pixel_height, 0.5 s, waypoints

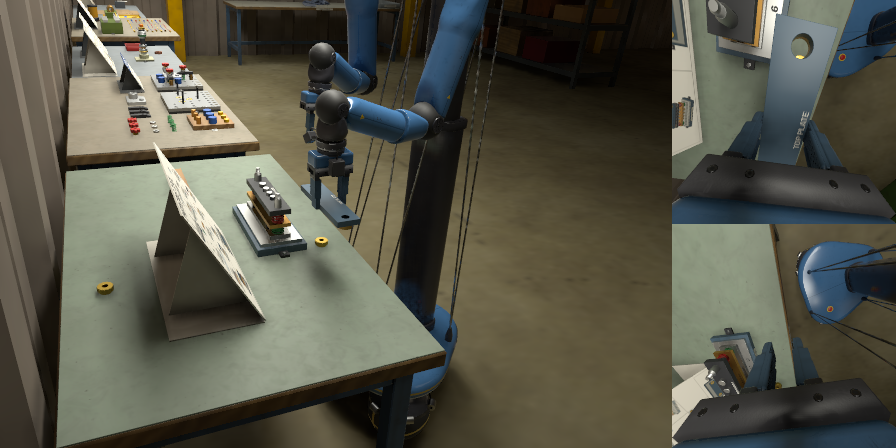R -37 491 1587, -6 99 -10, 91 9 41, 26. L 11 528 1186, 1 100 0, 91 -1 41, 56. Base. Camera 691, 2 44 90, 100 -5 0

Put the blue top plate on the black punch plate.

R314133200 L275163196500503502490 B500500500
